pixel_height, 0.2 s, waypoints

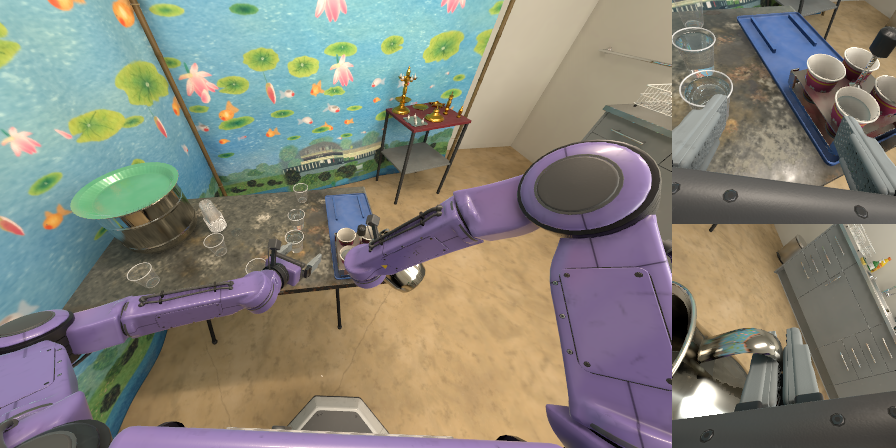R 213 481 389, 72 33 61, 52 -84 -17, 8. L -102 567 405, 38 43 82, 91 0 -42, 94. Base. Head 2 47. Camera 718, 0 73 68, 100 0 0

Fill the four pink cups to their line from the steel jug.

R420231236500477500492 L302252151500500500500 B500500500
